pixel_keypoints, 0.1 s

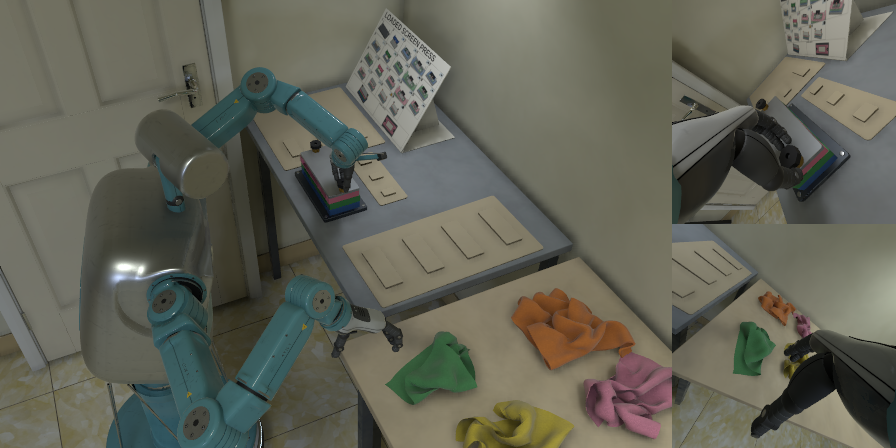R 58 245 1390, 2 73 68, 98 -15 13, 96, tips 15 -12 123, 21 106 124, 4 106 125. L 19 -115 1903, 2 73 68, 31 64 -70, 39, tips 15 -20 124, 24 -74 125, 6 -74 125. Base. Camera 1318, -2 -73 -68

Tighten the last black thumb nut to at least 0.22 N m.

R528623500 L505382500508442503503429497t501490501i500510500m500509501 B500500500
